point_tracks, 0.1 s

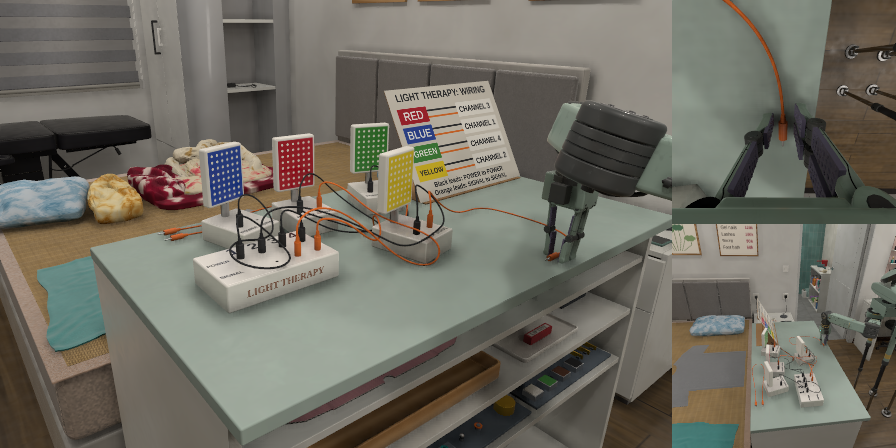R 433 48 1026, -4 94 33, 62 29 -73, 26. Base. Camera 1272, 1 -93 -36
0: (569.8, 188.2, 0.986)
1: (547.1, 244.0, 1.042)
2: (569.0, 251.6, 1.009)
base: (0.000, 0.000, 0.000)

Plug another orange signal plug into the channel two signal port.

0: (569.6, 188.6, 0.986)
1: (552.8, 246.4, 1.034)
2: (562.6, 249.8, 1.019)
